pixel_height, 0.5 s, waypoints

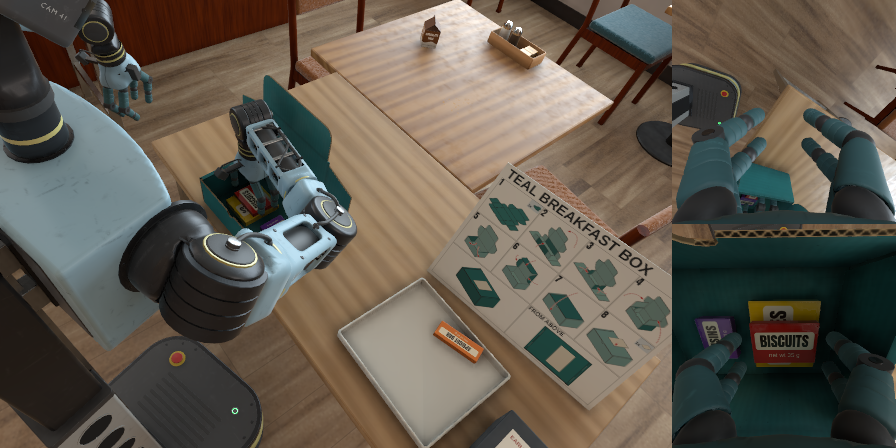R -95 846 706, 0 100 0, -65 0 76, 88, tips 18 -52 131, 19 52 131, -19 52 131, -19 -52 131. L -383 749 860, 9 99 11, 29 -13 95, 39, tips 19 28 131, 19 -28 131, -19 -28 131, -19 28 131. Base. Camera 899, 9 80 59, 99 -11 0

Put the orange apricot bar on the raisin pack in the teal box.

R271192124500498500499t500500500i500500500m500500500r500499500 L134104150500500500501t500500500i500500500m500499500r500500500 B500500500
